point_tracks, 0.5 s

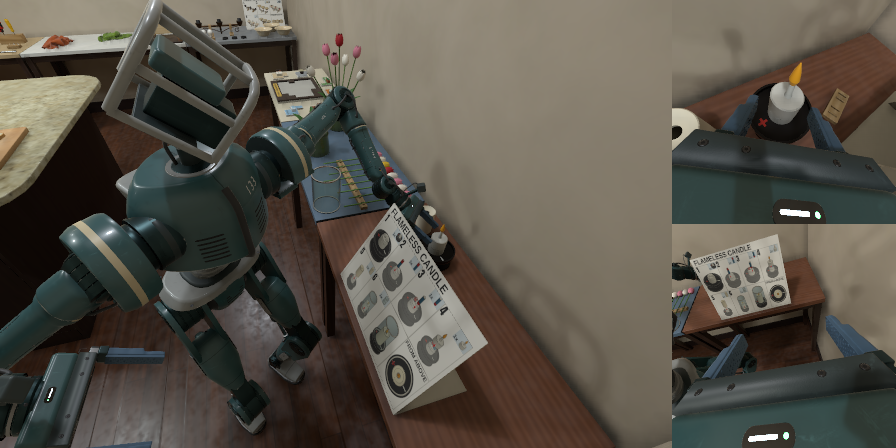R -261 244 443, 85 21 48, 25 65 -72, 110. L 302 26 1013, 73 67 10, -46 60 -65, 70. Base. Camera 817, 1 -73 -68
0: (34.6, 403.6, 0.385)
1: (154.7, 354.0, 0.490)
2: (137.9, 452.6, 0.396)
10: (403.2, 205.6, 1.000)
11: (426.0, 240.2, 0.984)
12: (433.5, 222.7, 1.042)
base: (0.000, 0.000, 0.000)

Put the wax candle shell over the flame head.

10: (383.6, 184.4, 1.043)
11: (409.7, 215.0, 1.036)
12: (410.6, 196.5, 1.113)
